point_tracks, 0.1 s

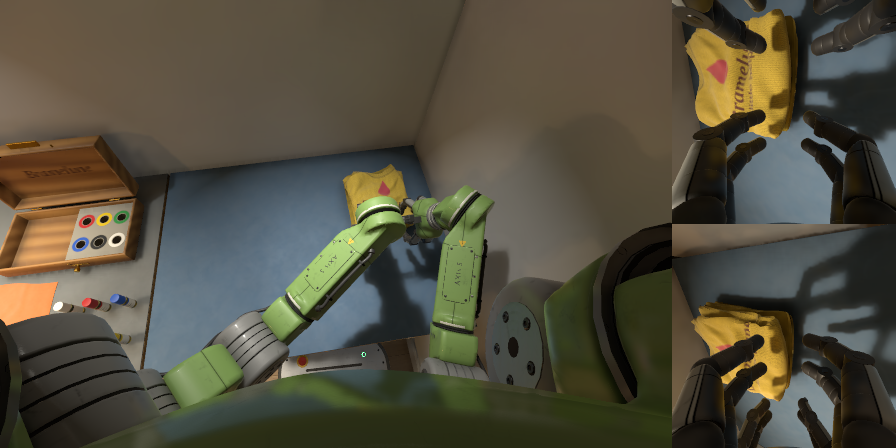R 199 -5 776, -16 7 98, 14 99 -5, 42, tips 19 -29 147, 18 29 147, -18 29 147, -18 -29 147. L 90 7 769, 4 4 100, 14 99 -5, 41, tips 18 29 147, 18 -29 147, -18 -29 147, -18 29 147. Base. Head -6 63. Camera 786, 0 -45 -89
0: (430.7, 217.0, 0.658)
1: (407.1, 209.7, 0.778)
2: (410.6, 232.5, 0.775)
3: (0.019, -0.029, 0.147)
4: (0.018, 0.029, 0.147)
5: (-0.018, 0.029, 0.147)
6: (-0.018, -0.029, 0.147)
10: (372.7, 224.0, 0.649)
11: (370.5, 237.1, 0.767)
12: (367.2, 214.4, 0.770)
13: (0.018, 0.029, 0.147)
14: (0.018, -0.029, 0.147)
15: (-0.018, -0.029, 0.147)
16: (-0.018, 0.029, 0.147)
base: (0.000, 0.000, 0.000)
head: (-0.100, 1.099)

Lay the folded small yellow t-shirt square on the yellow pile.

0: (433.2, 215.4, 0.641)
1: (408.8, 208.1, 0.761)
2: (412.8, 233.2, 0.756)
3: (0.019, -0.031, 0.147)
4: (0.018, 0.032, 0.147)
5: (-0.018, 0.031, 0.147)
6: (-0.018, -0.031, 0.147)
10: (374.1, 222.1, 0.631)
11: (371.8, 238.3, 0.748)
12: (367.9, 212.8, 0.753)
13: (0.018, 0.032, 0.147)
14: (0.018, -0.032, 0.147)
15: (-0.018, -0.032, 0.147)
16: (-0.018, 0.031, 0.147)
